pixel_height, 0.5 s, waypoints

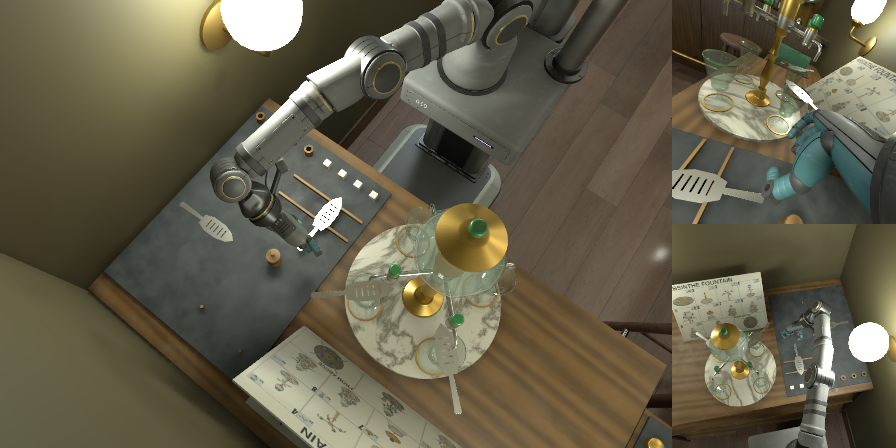R -55 920 310, 30 94 18, 59 -3 -81, 31, tips 13 10 91, 13 69 91, 5 37 62. Base. Camera 1044, 0 94 34, 100 0 0

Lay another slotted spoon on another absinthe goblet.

R317212065498466507501t499500500i500500500m500500500 B500500500
